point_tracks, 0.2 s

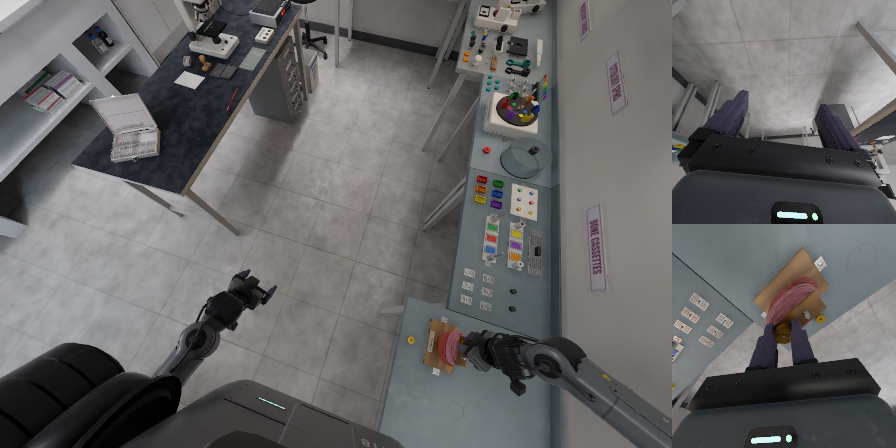R 397 371 715, 0 36 93, -77 59 -23, 22. L -254 194 782, 9 -8 99, -86 -50 4, 94. Base. Camera 983, 0 -36 -93
0: (489.4, 350.5, 0.603)
1: (469.8, 339.7, 0.719)
2: (460.8, 349.5, 0.710)
10: (241.3, 294.7, 0.663)
11: (244.4, 272.2, 0.785)
12: (273.4, 289.8, 0.780)
base: (0.000, 0.000, 0.000)

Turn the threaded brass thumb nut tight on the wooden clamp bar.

0: (489.4, 350.0, 0.603)
1: (468.1, 343.5, 0.716)
2: (461.9, 344.9, 0.714)
10: (241.2, 294.6, 0.663)
11: (244.3, 272.1, 0.785)
12: (273.3, 289.7, 0.780)
